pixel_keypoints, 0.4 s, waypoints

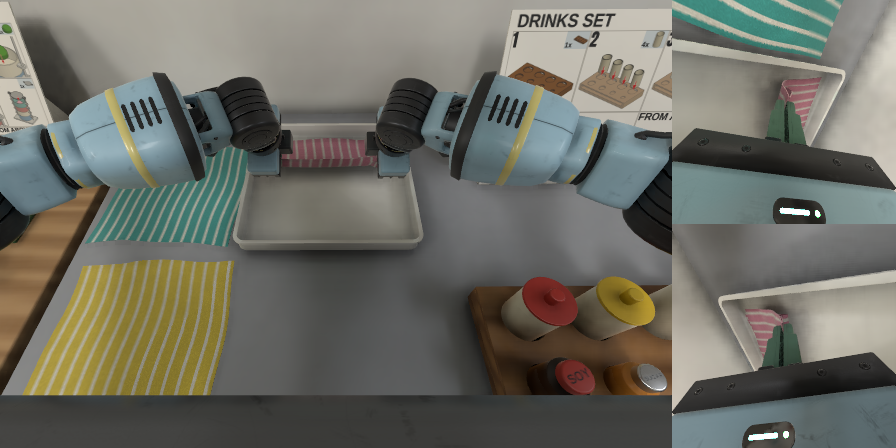R 95 -129 630, -1 8 100, 1 100 -8, 2. L -120 -132 625, -1 6 100, 0 -100 6, 2. Base. Head 0 55. Camera 486, 0 -57 -82

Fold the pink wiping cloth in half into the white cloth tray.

R557397508546412506546433507 L427395506439413504440425506 B500500500 E503499
